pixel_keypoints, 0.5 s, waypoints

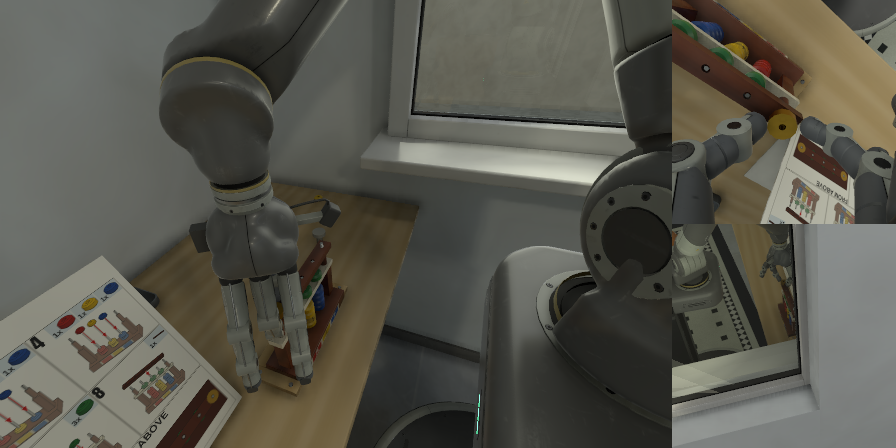R -88 116 423, 4 81 59, 21 57 -79, 30, tips 0 -28 175, 30 101 174, 0 25 177, -30 94 176. Base. Camera 511, -5 -81 -59

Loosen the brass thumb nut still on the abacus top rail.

R419522501453605487419636515t500498500i500520486m500503500r500523487 B500500500
